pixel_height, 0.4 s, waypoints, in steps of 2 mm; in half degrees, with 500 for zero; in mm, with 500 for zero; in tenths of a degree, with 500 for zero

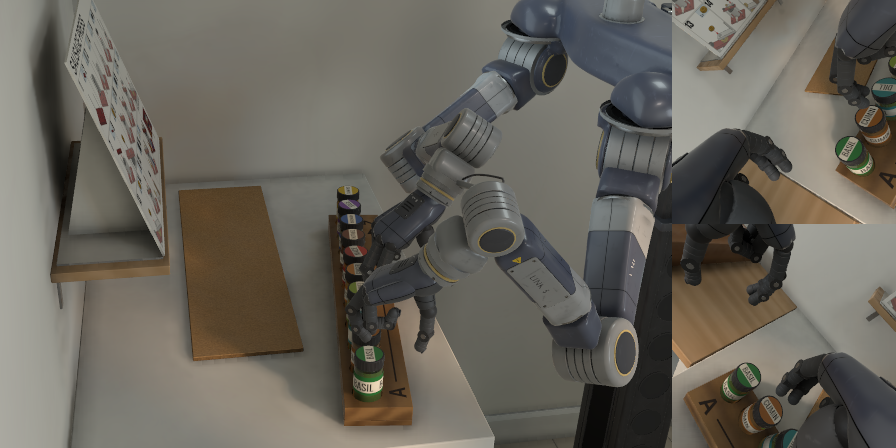R 115 729 1192, 0 100 0, -88 0 -48, 57, tips 15 11 124, 24 82 125, 6 82 125, -10 41 66, -22 39 59. L 95 709 1029, 0 100 0, 92 0 -39, 57, tips 15 -11 125, 24 -82 126, 6 -83 125, -10 -40 66, -21 -39 60. Base. Camera 1772, 1 47 88, 100 -3 0

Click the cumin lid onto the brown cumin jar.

done
